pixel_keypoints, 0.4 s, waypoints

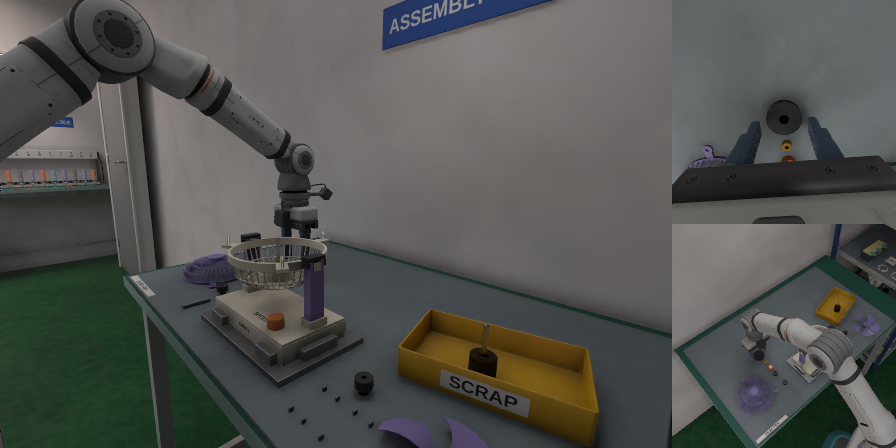R -95 76 779, -1 98 19, 68 14 -72, 57. Base. Camera 275, 1 -98 -19

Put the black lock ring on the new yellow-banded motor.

R458490507450558506469570507
